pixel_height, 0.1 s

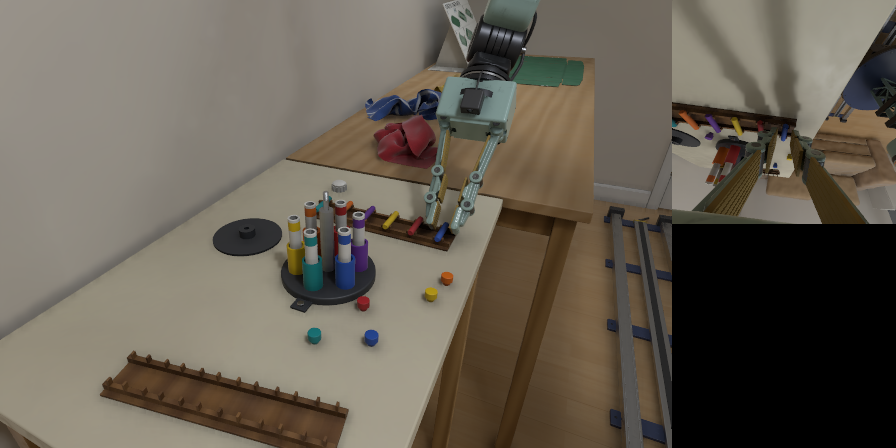R 178 368 648, -33 71 -62, 88 0 -47, 26. Camera 407, -1 50 86, 100 2 0

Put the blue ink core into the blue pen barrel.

R445216039500500500474
